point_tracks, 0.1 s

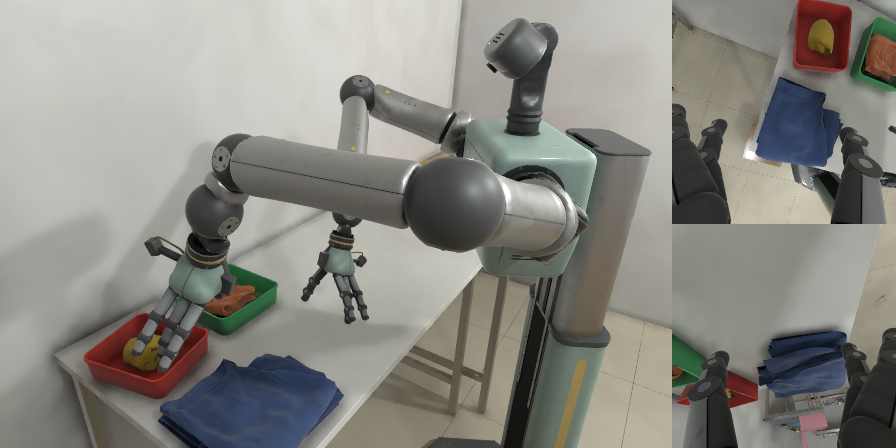R -23 197 1115, -22 97 10, 70 23 -67, 126, tips 0 -75 145, 23 103 129, 0 74 147, -23 102 129. L -237 156 766, -31 75 59, 37 -47 80, 126, tips 0 76 145, 23 -102 129, 0 -74 147, -23 -103 129. Base. Camera 764, 0 -91 -41
0: (336.5, 256.8, 1.103)
1: (305.4, 294.6, 1.164)
2: (347.1, 315.9, 1.066)
3: (0.000, -0.075, 0.145)
4: (0.023, 0.103, 0.129)
5: (0.000, 0.074, 0.147)
6: (-0.023, 0.102, 0.129)
10: (202.2, 267.0, 0.696)
11: (217.4, 291.1, 0.824)
12: (162.5, 347.5, 0.708)
13: (0.000, 0.076, 0.145)
14: (0.023, -0.102, 0.129)
15: (0.000, -0.074, 0.147)
16: (-0.023, -0.103, 0.129)
base: (0.000, 0.000, 0.000)

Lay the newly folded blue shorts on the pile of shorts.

0: (341.0, 257.2, 1.113)
1: (308.4, 295.4, 1.168)
2: (354.2, 315.3, 1.080)
10: (204.7, 262.6, 0.692)
11: (219.1, 287.6, 0.820)
12: (164.8, 344.0, 0.703)
13: (0.000, 0.076, 0.144)
14: (0.023, -0.103, 0.129)
